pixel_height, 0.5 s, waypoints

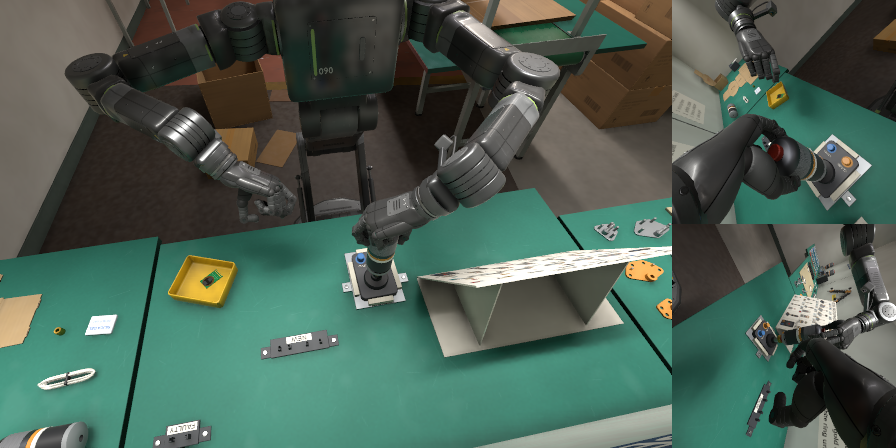R -150 533 400, 9 88 -46, 99 -1 17, 25, tips 16 20 106, 16 75 107, 7 44 74, -10 40 66, -21 39 59. L 79 528 351, -1 100 0, 100 1 -8, 50, tips 15 -13 124, 24 -79 125, 6 -77 125, -10 -43 56, -22 -42 51. Base. Camera 734, -2 81 59, 100 2 0

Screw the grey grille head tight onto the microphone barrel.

R269221201500500500500t500500500i500500500m500500500r500500500l501500499 L381237205500572499487t500499500i500500500m500500500r500501500l500500500 B500500500
